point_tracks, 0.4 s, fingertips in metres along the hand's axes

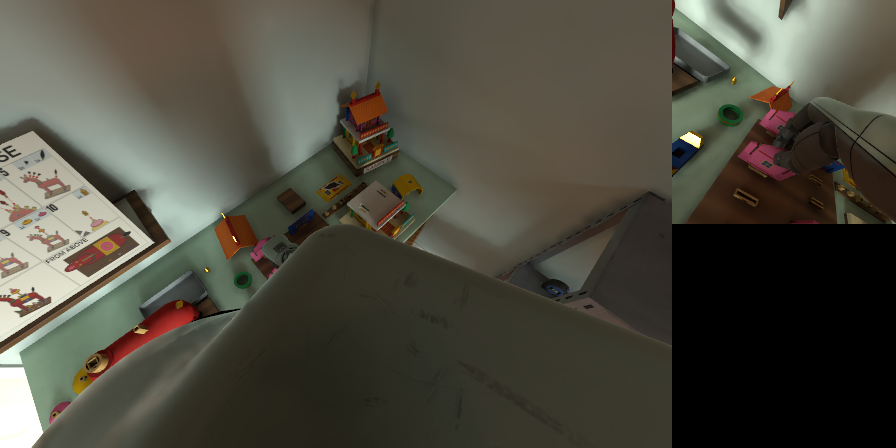R -187 129 845, -5 44 90, -68 -67 29, 1, tips 20 46 149, 31 66 151, 8 67 150, -14 48 79. Base. Head -66 61. Camera 909, 0 -49 -87
0: (272.8, 249.3, 0.738)
1: (280.8, 264.1, 0.842)
2: (276.9, 259.5, 0.848)
3 thumb: (0.020, 0.046, 0.149)
4 index: (0.031, 0.066, 0.151)
5 middle: (0.008, 0.067, 0.150)
6 ring: (-0.014, 0.048, 0.079)
base: (0.000, 0.000, 0.000)
head: (-1.152, 1.063)

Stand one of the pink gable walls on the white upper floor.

0: (273.0, 249.1, 0.736)
1: (280.9, 263.8, 0.841)
2: (277.2, 259.5, 0.846)
3 thumb: (0.021, 0.062, 0.143)
4 index: (0.029, 0.059, 0.147)
5 middle: (0.007, 0.062, 0.147)
6 ring: (-0.014, 0.048, 0.075)
